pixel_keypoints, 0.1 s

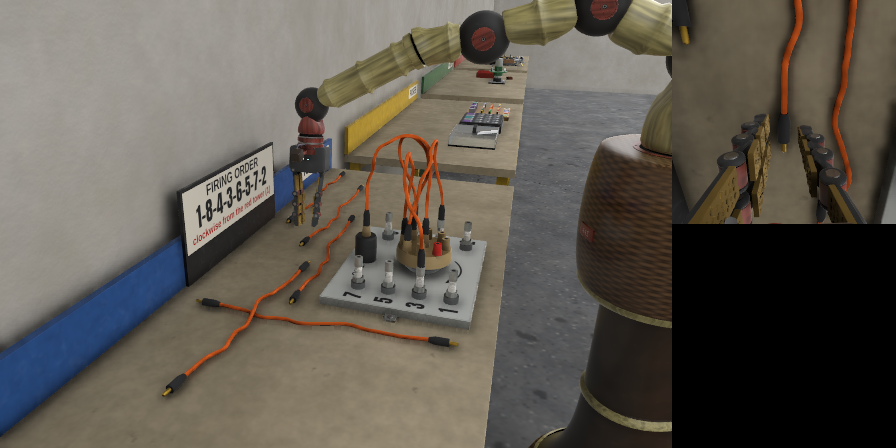R -72 -17 1405, -5 97 25, 95 12 -28, 27. Base. Camera 572, 1 -93 -37

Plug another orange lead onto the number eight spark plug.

R473433505462502505478505504 B500500500
